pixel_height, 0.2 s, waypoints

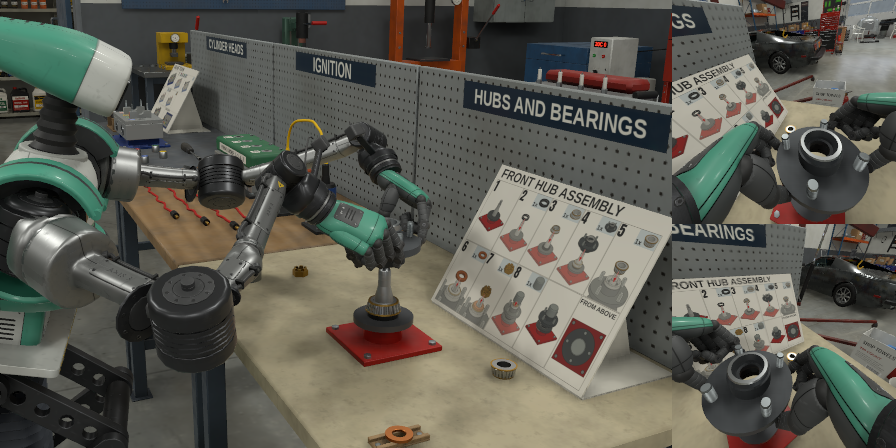R 73 404 1169, 27 83 48, 90 -5 -43, 30, tips 6 16 123, 14 79 125, 6 43 72, -9 41 64, -21 39 58. L 115 403 1254, -18 86 -49, -90 6 43, 27, tips 5 -19 124, 14 -77 125, 6 -44 73, -10 -40 65, -21 -39 59. Base. Camera 572, 0 28 96, 100 -1 0

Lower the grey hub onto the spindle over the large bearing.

R377272144499500497498t509501501i502498500m500500499r500500499l500500500 L398256145499501498485t510495501i501505500m500500500r500500500l500500500 B500500500
